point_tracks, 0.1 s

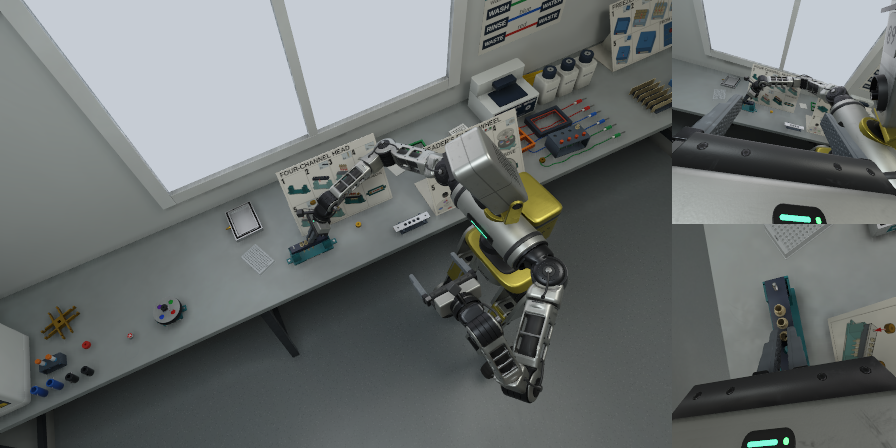R -101 57 1821, -35 67 66, -39 -74 54, 11. L 248 113 1168, -37 -57 73, 89 -45 10, 110. Base. Camera 1629, -15 -53 -83
0: (319.3, 216.8, 1.742)
1: (310.9, 240.3, 1.813)
2: (308.1, 234.4, 1.829)
10: (460.2, 300.7, 1.080)
11: (455.4, 255.9, 1.174)
12: (410.8, 279.6, 1.161)
base: (0.000, 0.000, 0.000)

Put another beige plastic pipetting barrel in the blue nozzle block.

0: (319.4, 217.0, 1.743)
1: (311.5, 241.5, 1.811)
2: (307.7, 233.5, 1.834)
10: (460.0, 300.8, 1.080)
11: (455.2, 256.0, 1.174)
12: (410.6, 279.6, 1.162)
